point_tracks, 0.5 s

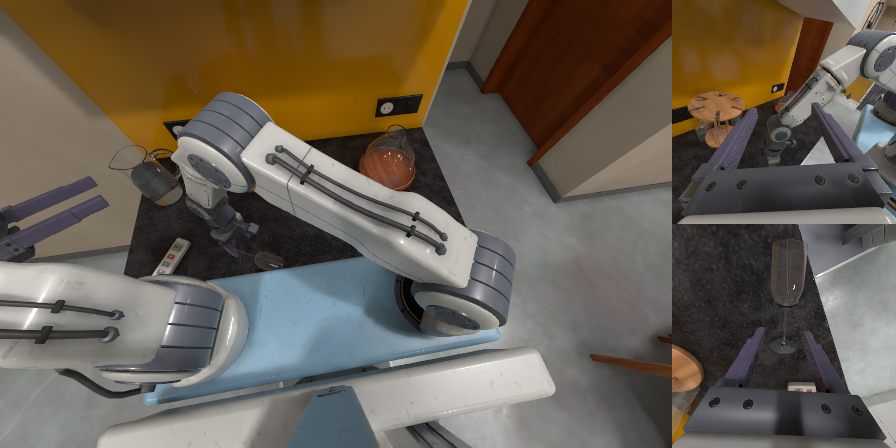R -289 61 757, -4 46 88, -37 82 -45, 55. L -373 -46 379, 68 -56 46, 72 41 -56, 80. Camera 1611, 0 -45 -89
0: (226.2, 225.1, 0.651)
1: (246.3, 232.8, 0.774)
2: (233.1, 253.9, 0.741)
10: (-15.9, 239.7, 0.323)
11: (95.4, 204.6, 0.351)
12: (84.5, 182.3, 0.407)

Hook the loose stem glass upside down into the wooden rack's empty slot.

0: (225.2, 227.7, 0.650)
1: (244.6, 233.8, 0.774)
2: (232.4, 255.5, 0.741)
10: (-15.9, 239.6, 0.323)
11: (95.5, 204.6, 0.351)
12: (84.5, 182.3, 0.407)
